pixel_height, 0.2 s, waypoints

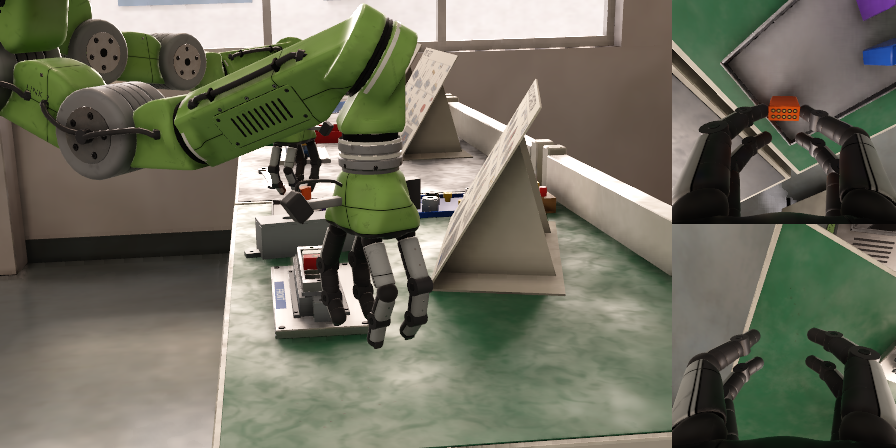R 28 302 818, 0 100 0, -50 0 87, 52, tips 18 -34 147, 18 34 146, -18 34 147, -18 -33 146. L -92 367 1774, 0 100 0, -54 0 -84, 32, tips 19 23 147, 18 -24 147, -18 -22 147, -18 22 147. Base. Camera 412, -1 24 97, 100 3 0

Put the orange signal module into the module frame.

R372317109500500500499i500500501m500500500r500500500 L295185045500500500483t500490496i500517494m500515494r500485494 B500500500
